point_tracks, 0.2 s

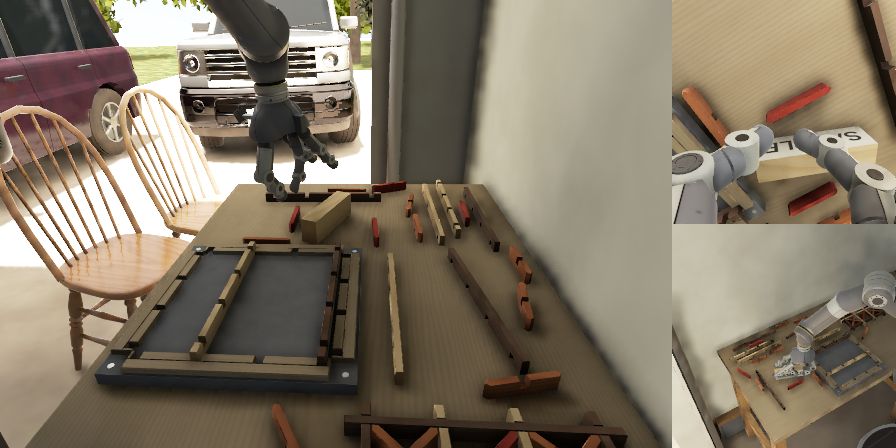R -98 -76 838, 9 85 51, 57 -47 67, 17, tips 0 -22 176, 30 122 159, 0 19 178, -30 120 162. Base. Camera 396, -3 -90 -44
0: (277.0, 127.5, 0.776)
1: (280.3, 189.1, 0.825)
2: (292.4, 181.6, 0.850)
3: (0.000, -0.022, 0.176)
4: (0.030, 0.122, 0.159)
5: (0.000, 0.019, 0.178)
6: (-0.030, 0.120, 0.162)
base: (0.000, 0.000, 0.000)

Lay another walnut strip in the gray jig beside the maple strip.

0: (289.8, 120.5, 0.829)
1: (292.8, 178.8, 0.877)
2: (300.5, 171.4, 0.907)
3: (0.000, -0.021, 0.176)
4: (0.030, 0.126, 0.156)
6: (-0.030, 0.125, 0.158)
